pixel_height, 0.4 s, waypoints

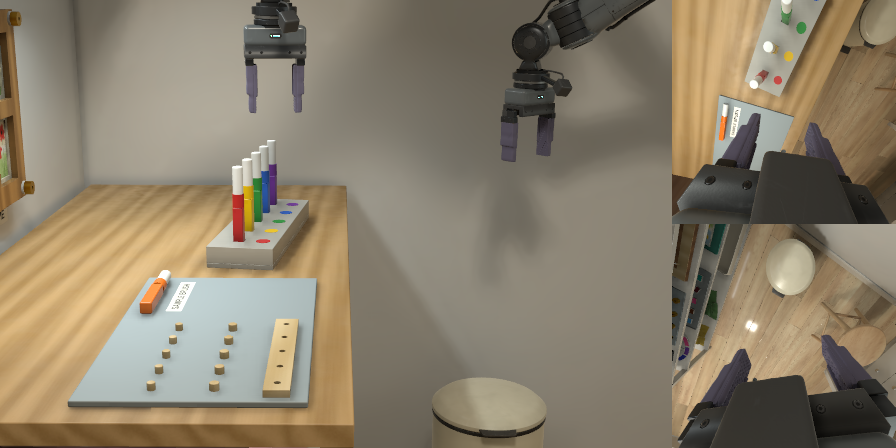R 367 297 1733, 0 100 0, 77 0 64, 94. L -96 173 1447, 0 100 0, 99 0 13, 60. Base. Camera 437, 0 25 97, 100 0 0

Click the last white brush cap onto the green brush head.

done
